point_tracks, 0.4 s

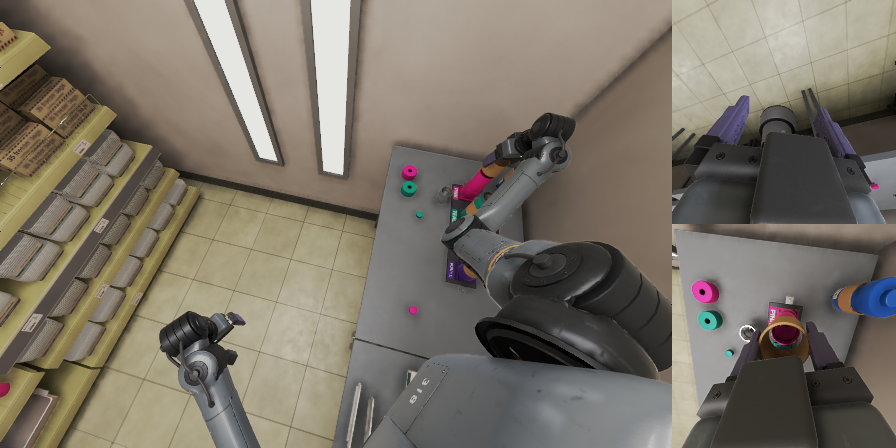R 535 -207 828, -2 14 99, 100 -5 2, 61. L -311 313 701, 0 42 91, 70 -65 30, 94. Base. Head -46 65. Camera 1698, 0 -42 -91
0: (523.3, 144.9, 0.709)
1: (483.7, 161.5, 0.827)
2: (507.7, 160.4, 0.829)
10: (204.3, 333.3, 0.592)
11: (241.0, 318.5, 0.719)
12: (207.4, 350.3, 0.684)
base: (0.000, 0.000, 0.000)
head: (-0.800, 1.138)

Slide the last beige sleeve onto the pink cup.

0: (518.5, 149.3, 0.726)
1: (481.5, 164.9, 0.844)
2: (502.8, 163.9, 0.846)
head: (-0.798, 1.137)
